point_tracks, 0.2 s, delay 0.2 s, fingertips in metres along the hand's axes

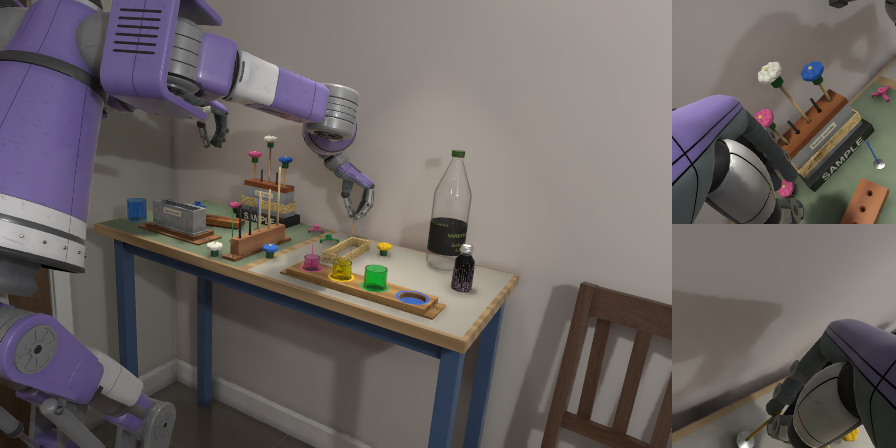R 52 -29 1371, -7 96 28, 100 6 5, 0, tips 14 38 124, 22 52 126, 4 51 126, -12 47 122. L -318 -211 1359, -7 96 27, -72 14 -68, 16, tips 15 -31 124, 21 -62 126, 4 -63 125, -12 -63 122. Base. Camera 418, 7 -96 -27
0: (358.8, 166.3, 1.337)
1: (351.2, 211.6, 1.370)
2: (358.8, 212.1, 1.371)
3 thumb: (0.014, 0.038, 0.124)
4 index: (0.022, 0.052, 0.126)
5 middle: (0.004, 0.051, 0.126)
6 ring: (-0.012, 0.047, 0.122)
10: (212.1, 93.7, 1.326)
11: (205.6, 141.7, 1.347)
12: (217.9, 141.2, 1.371)
13 thumb: (0.015, -0.031, 0.124)
14 index: (0.021, -0.062, 0.126)
15 middle: (0.004, -0.063, 0.125)
16 ring: (-0.012, -0.063, 0.122)
base: (0.000, 0.000, 0.000)

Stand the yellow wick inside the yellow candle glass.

0: (358.5, 148.4, 1.317)
1: (350.7, 194.8, 1.350)
2: (358.6, 195.3, 1.351)
3 thumb: (0.015, 0.039, 0.124)
4 index: (0.021, 0.050, 0.126)
5 middle: (0.004, 0.051, 0.125)
10: (212.1, 93.6, 1.326)
11: (205.5, 141.5, 1.346)
12: (217.9, 141.0, 1.371)
